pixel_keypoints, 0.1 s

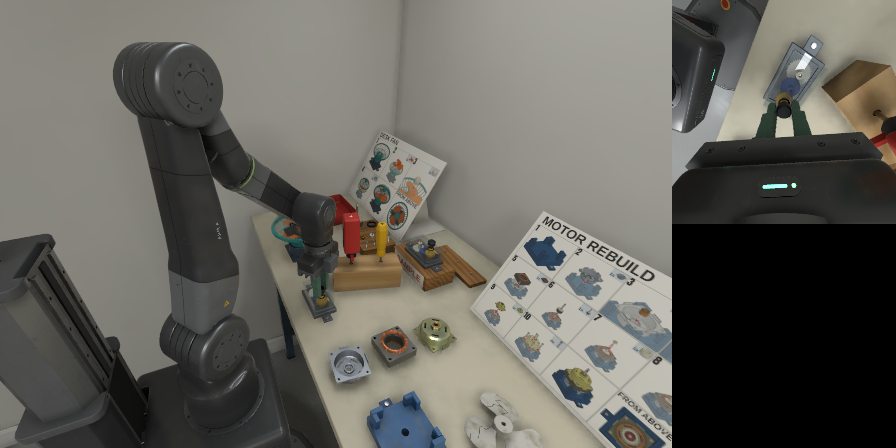R -39 164 835, 2 85 52, 53 -45 72, 20. Base. Camera 649, -2 -85 -52

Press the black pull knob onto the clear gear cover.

R481537500481598509486591492 B500500500
